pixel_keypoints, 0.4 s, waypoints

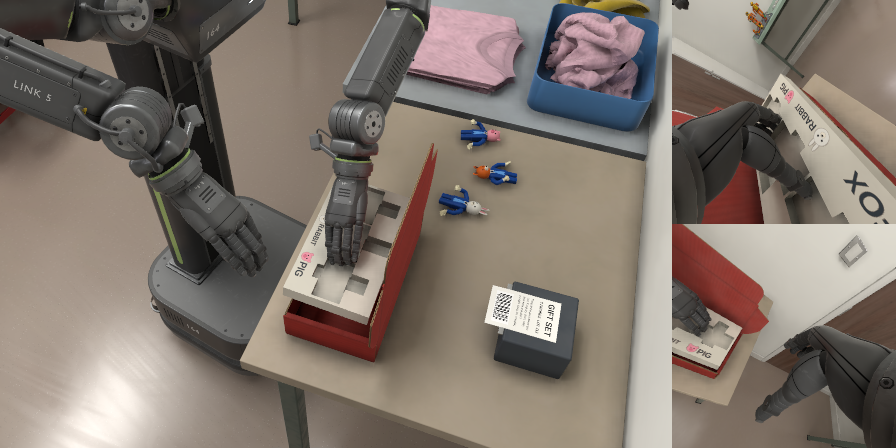R -139 25 835, 0 62 79, 85 42 -33, 81, tips 13 -10 103, 18 89 104, 3 90 105, -11 90 102, -24 88 86. L 16 25 1071, 16 67 72, 34 -72 60, 81, tips 12 11 103, 18 -87 104, 3 -86 106, -10 -85 103, -24 -87 86. Base. Camera 1760, 0 -62 -79

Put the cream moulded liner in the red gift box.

R382436500 L504465523523508517506567524t499484503i500507502m499509500r500503500l500499500 B500500500
